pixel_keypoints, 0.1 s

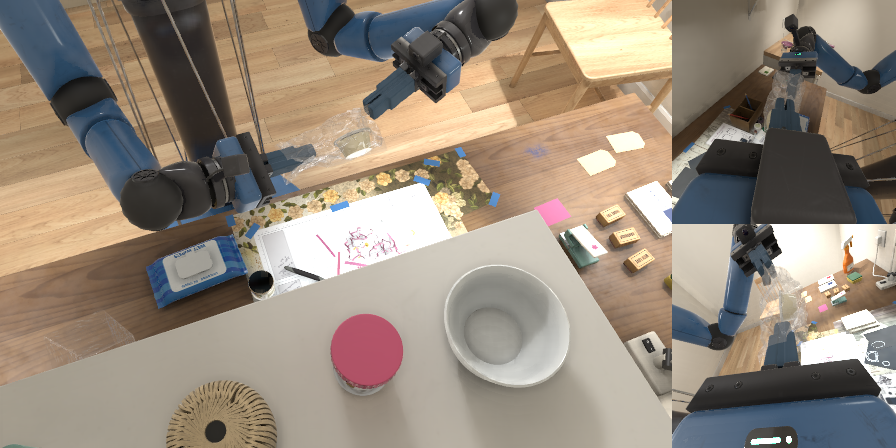R -46 -101 726, 84 -32 44, 41 90 -14, 0. L 55 -168 705, -77 63 -9, -62 -70 36, 2. Camera 1016, 2 -48 -88

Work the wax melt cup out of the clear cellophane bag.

R397427502 L600247500533317499541328501
